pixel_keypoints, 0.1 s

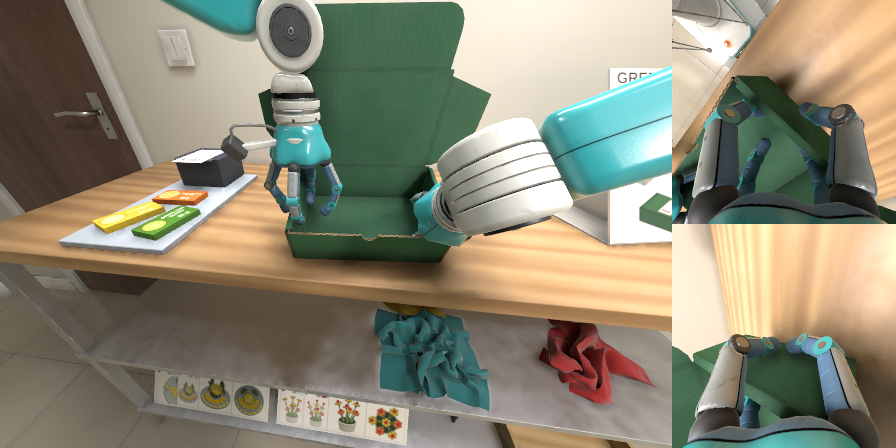R 164 -2 379, 19 14 97, -73 68 5, 19, tips 0 -16 121, 13 0 120, 0 17 121, -17 0 121. L -50 -28 364, 0 85 53, -99 -7 12, 49, tips 0 31 123, 33 0 123, 0 -32 123, -32 0 123. Base. Head 12 32. Camera 240, 0 -85 -52

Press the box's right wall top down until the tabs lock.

R616483526604488517589508520t500500500i499500500m500499500r503500499 L461357509447471507488476506i502500500m500501500r500500500 B500500500
